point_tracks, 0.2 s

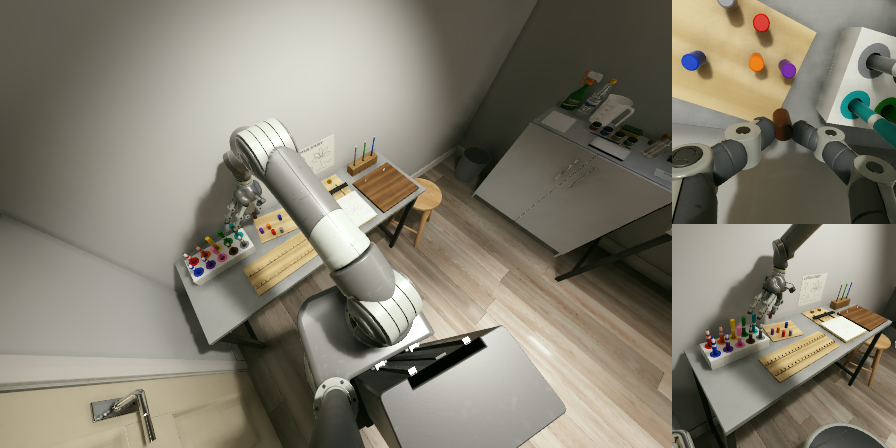R -372 -53 1007, -11 62 78, -65 55 -52, 12, tips 0 -19 176, 30 110 168, 0 16 178, -30 110 168. Base. Camera 1702, 0 -53 -85
0: (247.0, 192.0, 0.913)
1: (255.2, 209.5, 1.015)
2: (249.3, 213.2, 0.999)
3: (0.000, -0.019, 0.176)
4: (0.030, 0.110, 0.168)
5: (0.000, 0.016, 0.178)
6: (-0.030, 0.110, 0.168)
base: (0.000, 0.000, 0.000)

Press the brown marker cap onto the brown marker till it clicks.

0: (240.7, 187.4, 0.870)
1: (248.8, 207.1, 0.968)
2: (244.9, 209.5, 0.958)
3: (0.000, -0.007, 0.172)
4: (0.030, 0.102, 0.173)
5: (0.000, -0.002, 0.170)
6: (-0.030, 0.102, 0.173)
